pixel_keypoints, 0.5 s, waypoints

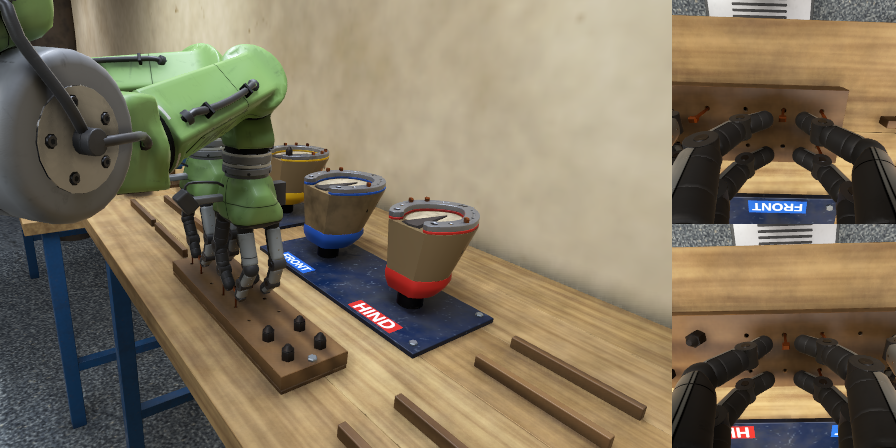R -119 78 630, -6 94 33, -60 -30 74, 18, tips 18 -17 147, 18 17 147, -18 16 146, -18 -17 146. L -190 42 721, -5 94 33, -60 -30 74, 19, tips 18 17 147, 18 -17 146, -18 -17 146, -18 16 146. Base. Camera 346, 6 -94 -33

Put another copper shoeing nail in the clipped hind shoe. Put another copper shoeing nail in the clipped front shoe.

R411459504415590514408581494t500509500i500491500m500493500r500507500 L373429498373538491379546506t500491500i500507500m500508500r500493500 B499500500
